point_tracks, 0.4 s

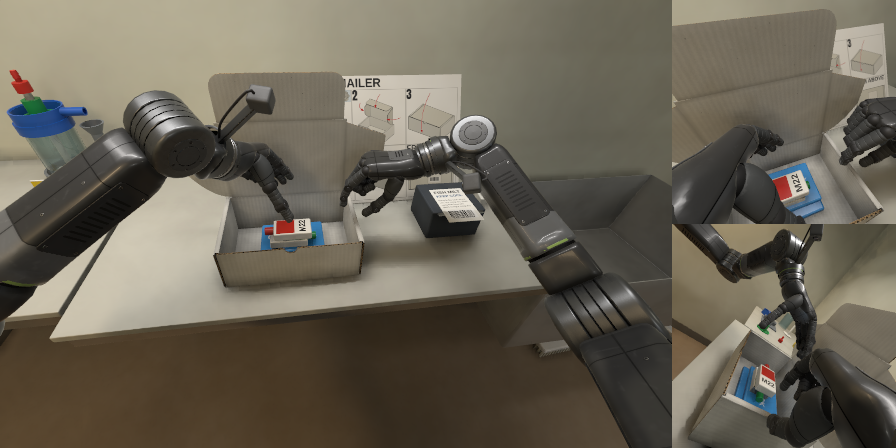R 38 -35 570, -49 66 57, -87 -37 -33, 19, tips 15 23 125, 16 71 126, 6 43 74, -10 40 66, -21 39 60. L -85 -52 525, 49 61 62, 14 65 -75, 96, tips 15 12 123, 21 -105 124, 4 -106 125, -13 -106 122, -28 -104 102. Base. Head -8 31. Camera 467, 2 -76 -65
0: (394.1, 154.2, 0.502)
1: (364.3, 208.5, 0.576)
2: (346.5, 200.3, 0.563)
3: (0.015, 0.023, 0.125)
4: (0.016, 0.071, 0.126)
5: (0.006, 0.043, 0.074)
6: (-0.010, 0.040, 0.066)
7: (-0.021, 0.039, 0.060)
10: (237.7, 138.6, 0.450)
11: (286.5, 213.7, 0.482)
12: (285.0, 175.0, 0.568)
13: (0.015, 0.012, 0.123)
14: (0.021, -0.105, 0.124)
15: (0.004, -0.106, 0.125)
16: (-0.013, -0.106, 0.122)
17: (-0.028, -0.104, 0.102)
base: (0.000, 0.000, 0.000)
head: (-0.141, 0.542)

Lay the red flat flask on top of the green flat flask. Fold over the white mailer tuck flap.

0: (394.1, 154.2, 0.502)
1: (364.3, 208.5, 0.576)
2: (346.4, 200.3, 0.563)
3: (0.015, 0.022, 0.125)
4: (0.015, 0.071, 0.126)
10: (237.5, 128.9, 0.439)
11: (285.9, 207.1, 0.474)
12: (284.0, 167.4, 0.559)
13: (0.015, 0.009, 0.124)
14: (0.021, -0.102, 0.125)
15: (0.004, -0.104, 0.125)
16: (-0.013, -0.104, 0.122)
17: (-0.028, -0.103, 0.103)
head: (-0.140, 0.542)
